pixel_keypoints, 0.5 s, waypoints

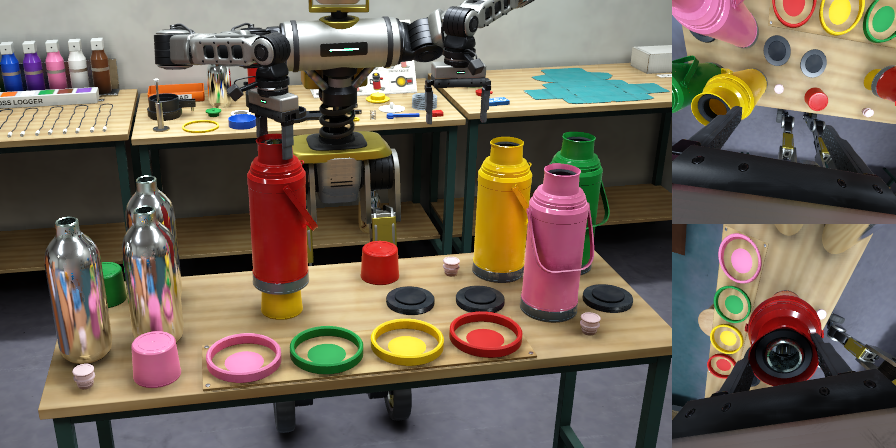R -128 -157 1781, 1 92 39, -66 -28 69, 71. L 266 -236 1877, 1 91 41, -100 4 -6, 110. Base. Camera 973, -1 -91 -41

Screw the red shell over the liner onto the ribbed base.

R436303499451393501427381497 L621261499590342499647339499 B500500500
